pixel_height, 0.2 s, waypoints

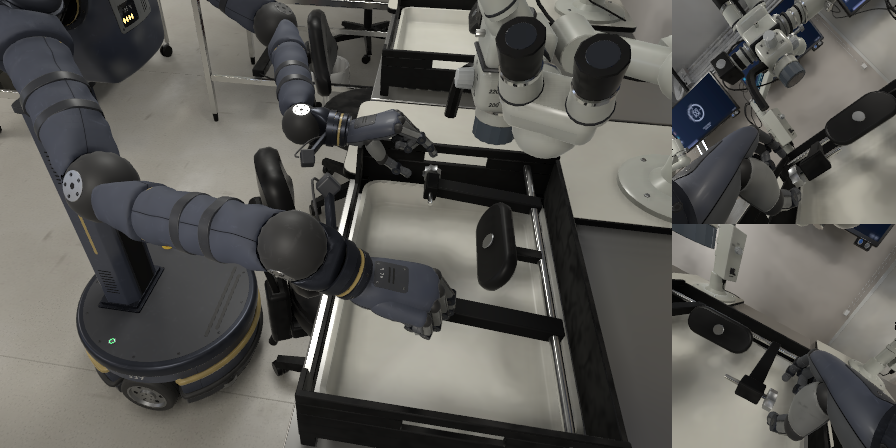R 108 543 423, 27 95 18, 96 -24 -16, 31, tips 15 15 124, 15 78 125, 6 43 74, -10 40 66, -21 39 59. L 148 553 774, 75 64 -14, -63 77 11, 31, tips 15 -15 125, 15 -78 125, 6 -43 74, -10 -40 66, -22 -39 60. Camera 698, 0 67 74, 100 0 0

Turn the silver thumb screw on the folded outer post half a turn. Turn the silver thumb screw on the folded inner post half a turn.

R419312155500500500499t500502500i500500500m500500500l500500500 L417160144500500500498t500497500i500501500m500500500r500500500l500499500
